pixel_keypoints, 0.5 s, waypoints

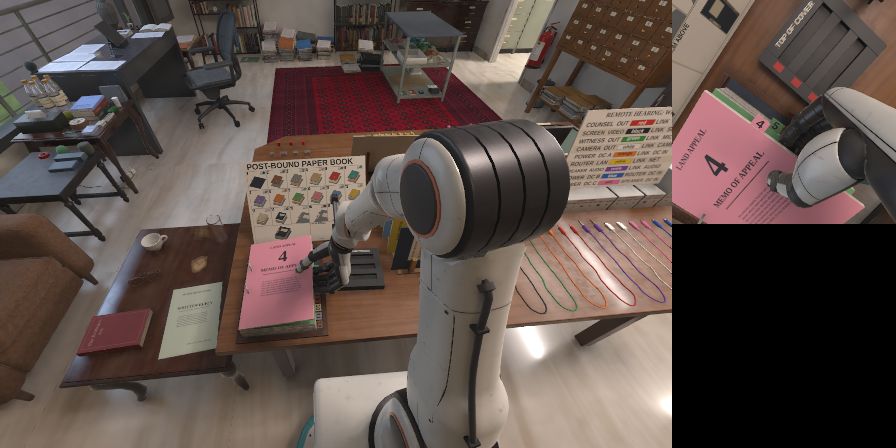R -91 143 844, -81 42 41, 57 45 69, 22, tips 21 46 177, 29 90 178, 6 89 177, -18 87 173, -39 90 155. Base. Camera 802, 0 -68 -73

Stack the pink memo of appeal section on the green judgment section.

R503541485470565502483571504t500499500i500498500m499500501r500502500l500501500 B500500500
